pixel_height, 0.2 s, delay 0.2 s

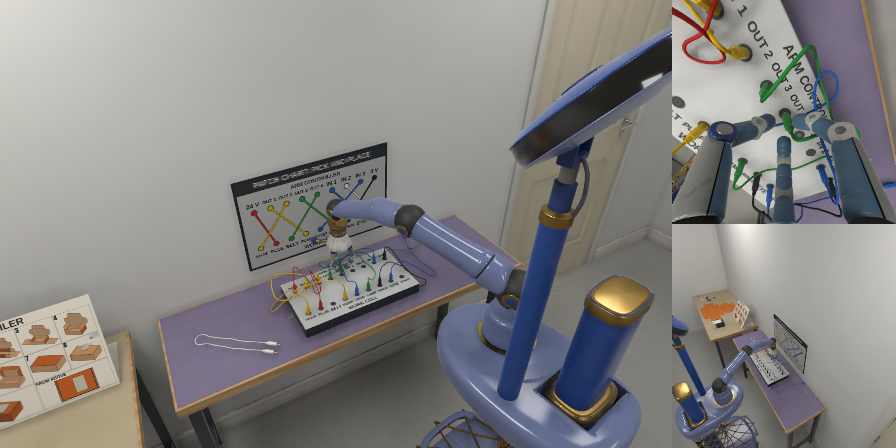R -44 1062 1264, 0 100 1, 57 0 82, 24, tips 0 -20 147, 17 10 147, -17 10 147. Base. Camera 1157, -3 57 82, 100 6 0

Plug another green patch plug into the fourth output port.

R340262097500500500501i500500500m500500500 B500500500
